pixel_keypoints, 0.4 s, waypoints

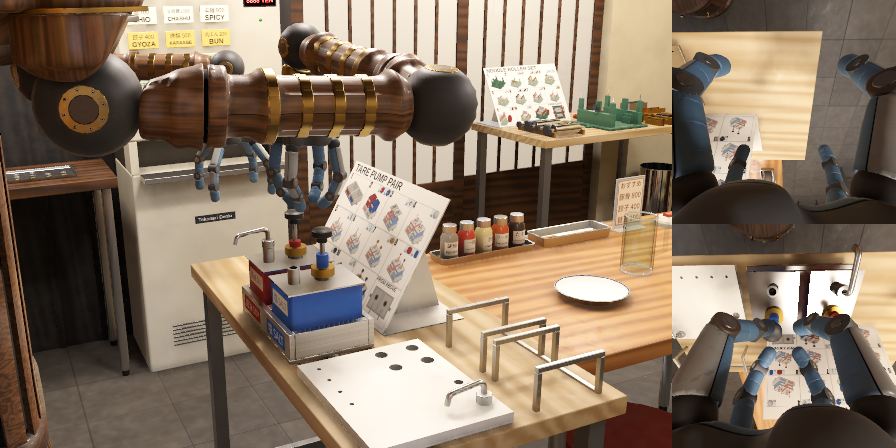R -55 -48 1453, 2 95 30, 37 -29 88, 41, tips 0 -30 179, 30 0 179, 0 30 179, -31 0 179. L -246 -94 1872, 3 96 28, -93 -7 35, 176, tips 0 98 179, 97 0 179, 0 -98 179, -98 0 179. Base. Camera 639, -2 -96 -29

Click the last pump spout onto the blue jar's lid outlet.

R524413436519519433530502440t500499501i500500500m500500500r500500500 L396368500363438501436445499t500500500i500500500m501499500r500501500 B500500500
